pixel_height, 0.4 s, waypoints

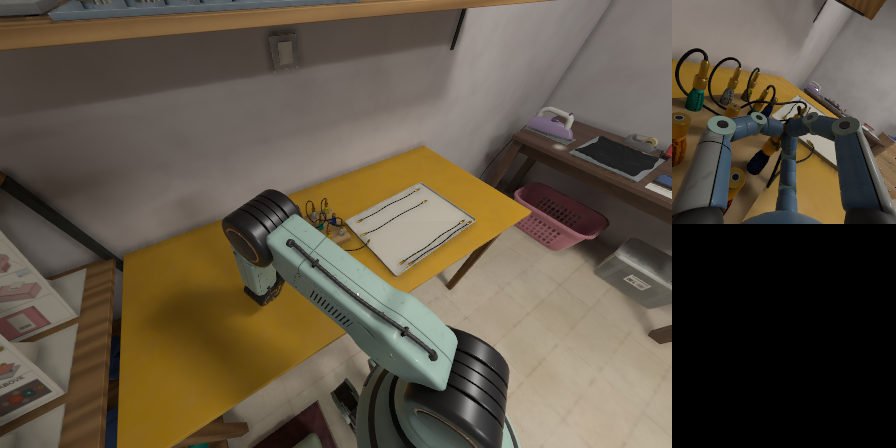R -75 610 495, 57 -3 82, 82 -3 -57, 4, tips 0 -10 132, 9 7 132, -3 8 132. Base. Head -34 49. Camera 713, 0 75 66, 100 0 0

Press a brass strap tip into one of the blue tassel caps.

R314233096500500501499t500515489i481487482m513486483 B500500500 E500500
